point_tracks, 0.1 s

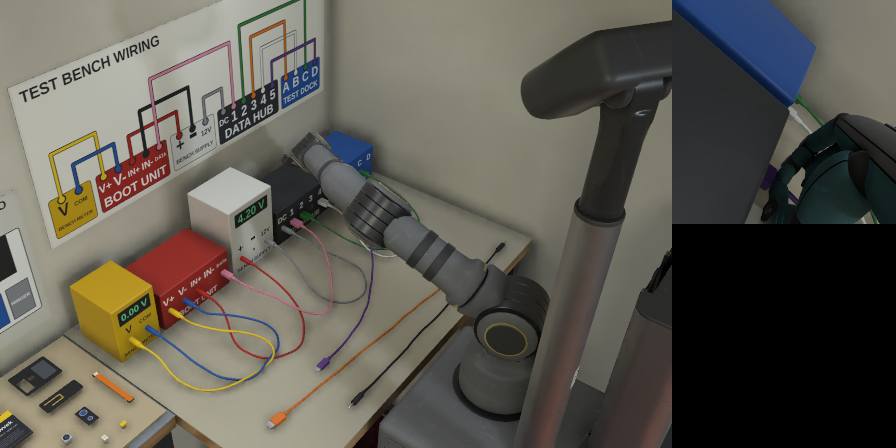R 9 -49 1648, -5 75 66, 69 -45 56, 0, tips 14 33 91, 16 44 92, 6 38 53. Base. Camera 995, 2 -80 -61
0: (342.1, 155.5, 1.569)
1: (336.1, 202.4, 1.642)
2: (342.5, 198.4, 1.654)
3: (0.014, 0.033, 0.091)
4: (0.016, 0.044, 0.092)
5: (0.006, 0.038, 0.053)
base: (0.000, 0.000, 0.000)

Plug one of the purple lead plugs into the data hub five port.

0: (343.5, 156.0, 1.568)
1: (337.4, 202.9, 1.641)
2: (343.4, 198.8, 1.653)
3: (0.019, 0.055, 0.073)
4: (0.021, 0.022, 0.073)
